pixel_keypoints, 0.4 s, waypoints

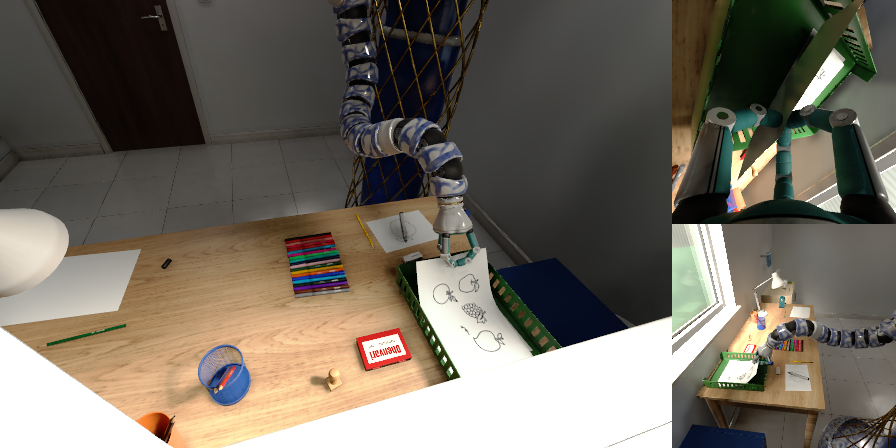R 304 107 763, 15 98 16, 28 11 -95, 2, tips 0 -10 132, 7 4 132, -8 4 132. Camera 686, 4 -74 -68

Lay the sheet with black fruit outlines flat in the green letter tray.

R611503519613569514617572523t500501500i499499500m501500499
